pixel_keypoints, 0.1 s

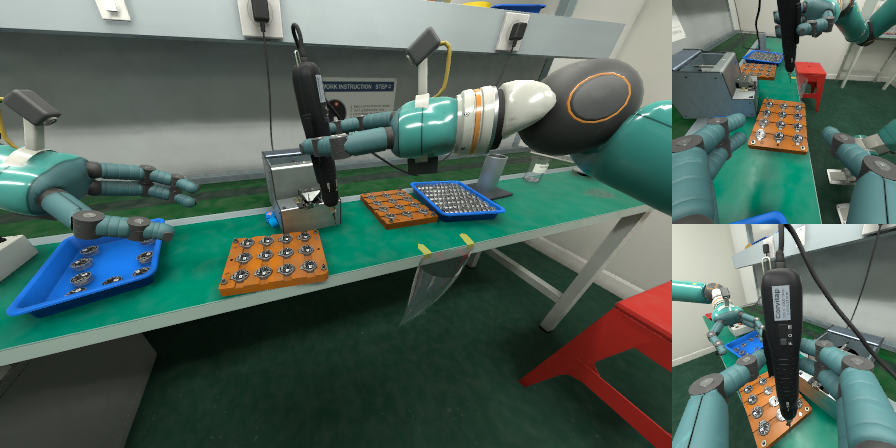R -17 -102 280, -92 -3 38, 35 -48 81, 31, tips 0 -26 146, 12 22 147, -12 22 147. L -201 -18 276, 88 23 43, 27 49 -83, 84, tips 0 51 145, 12 -49 146, -12 -50 146. Base. Head -18 31. Camera 241, 0 -85 -52

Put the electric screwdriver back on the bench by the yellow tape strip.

R591329497487371582500365528t500515496i500488496m500488496 L197431500322507508349454494t500500499i500500500m500500500 E501500
